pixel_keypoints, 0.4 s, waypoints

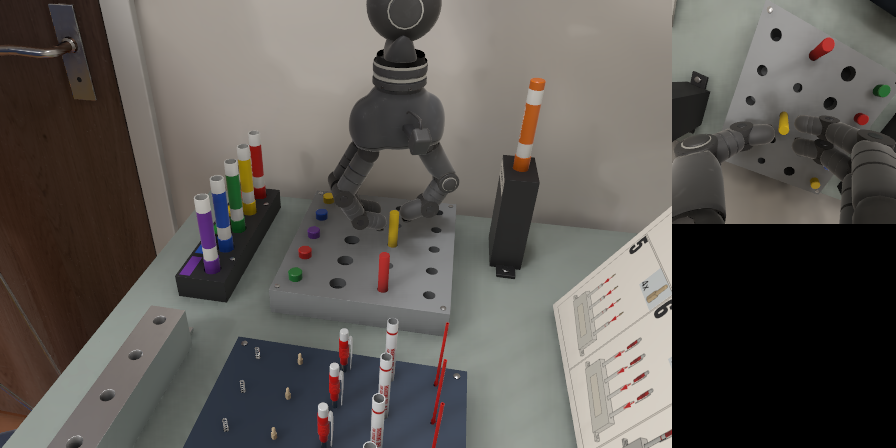R 72 -6 711, 1 84 54, -99 10 -14, 21, tips 0 -23 159, 15 21 160, -15 21 160. Camera 418, -1 -84 -55

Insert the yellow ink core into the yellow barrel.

R559363500566489499543493501t500506500i500494500m500494500
